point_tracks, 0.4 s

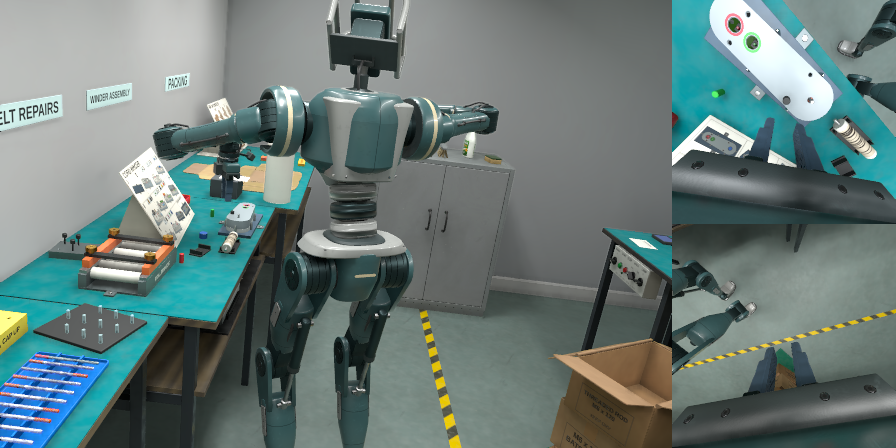R 172 -194 2016, -12 95 30, 9 -29 95, 22. L -365 -92 1919, -11 95 30, 47 32 -82, 28. Base. Camera 644, 12 -95 -30
0: (389.0, 133.6, 1.980)
1: (384.0, 168.9, 1.996)
2: (384.1, 166.5, 2.036)
10: (227.5, 160.0, 1.883)
11: (227.7, 197.3, 1.899)
12: (223.2, 193.3, 1.939)
base: (0.000, 0.000, 0.000)

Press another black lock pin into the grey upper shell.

0: (388.9, 133.7, 1.980)
1: (383.9, 168.9, 1.996)
2: (384.0, 166.5, 2.036)
10: (203.9, 143.6, 1.820)
11: (204.1, 182.4, 1.836)
12: (200.2, 178.6, 1.876)
